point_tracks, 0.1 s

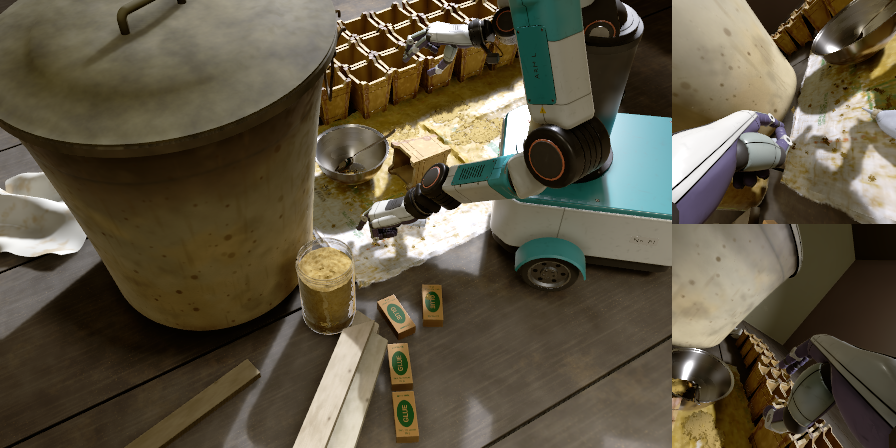R 199 -383 1664, -53 53 66, -84 -45 -31, 56, tips 15 12 122, 23 83 123, 7 83 123, -9 32 78, -18 32 70. L 105 33 1506, -5 74 67, 94 26 -21, 0, tips 33 -78 95, 29 -110 116, 5 -29 75, -8 -26 69, -19 -28 64. Camera 1204, -4 -69 -72
0: (450.9, 26.3, 1.585)
1: (431.4, 70.6, 1.676)
2: (405.8, 53.9, 1.652)
3: (0.015, 0.012, 0.122)
4: (0.023, 0.083, 0.123)
5: (0.007, 0.083, 0.123)
6: (-0.009, 0.032, 0.078)
7: (-0.018, 0.032, 0.070)
10: (389.4, 196.0, 1.425)
11: (388.3, 239.7, 1.504)
12: (379.4, 237.3, 1.508)
13: (0.033, -0.078, 0.095)
14: (0.029, -0.110, 0.116)
15: (0.005, -0.029, 0.075)
16: (-0.008, -0.026, 0.069)
17: (-0.019, -0.028, 0.064)

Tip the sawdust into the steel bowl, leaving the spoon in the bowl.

0: (450.9, 26.2, 1.585)
1: (431.4, 70.6, 1.676)
2: (405.7, 53.8, 1.652)
3: (0.015, 0.011, 0.122)
6: (-0.009, 0.031, 0.078)
7: (-0.018, 0.032, 0.071)
10: (391.2, 194.0, 1.422)
11: (389.8, 237.2, 1.502)
12: (381.0, 234.6, 1.507)
14: (0.029, -0.111, 0.116)
16: (-0.008, -0.027, 0.068)
17: (-0.018, -0.029, 0.065)
